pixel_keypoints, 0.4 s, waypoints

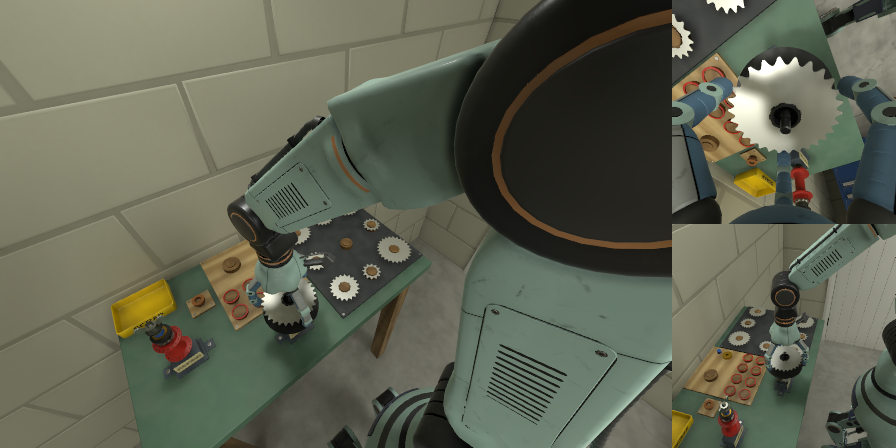R -101 157 552, 1 69 72, -37 67 -64, 114, tips 0 -64 146, 57 33 146, -57 32 146. Base. Camera 645, 0 -70 -71

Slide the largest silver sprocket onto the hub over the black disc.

R445567525465581511440650532t500503500i497498500m501499500
